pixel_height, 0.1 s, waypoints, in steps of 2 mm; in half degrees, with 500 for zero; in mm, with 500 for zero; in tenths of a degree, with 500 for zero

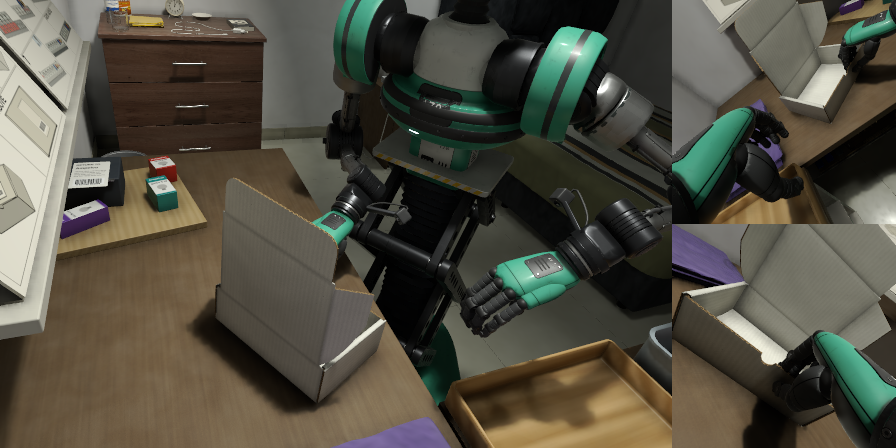R 24 584 660, -23 91 -33, -51 -41 -76, 0, tips 16 38 123, 22 51 125, 5 50 124, -12 49 121, -27 52 109. L 287 481 505, -18 98 5, 95 16 25, 57, tips 15 -11 124, 22 -84 126, 4 -83 126, -12 -83 121, -28 -85 109. Base. Camera 1402, 6 56 83, 99 -11 0

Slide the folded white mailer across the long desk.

R314281409500499500500t500521491i497486493m500496498r500497499l499499500 L488313461500500500499t500500500i500500500m501500499r500500500l499500500 B503497507
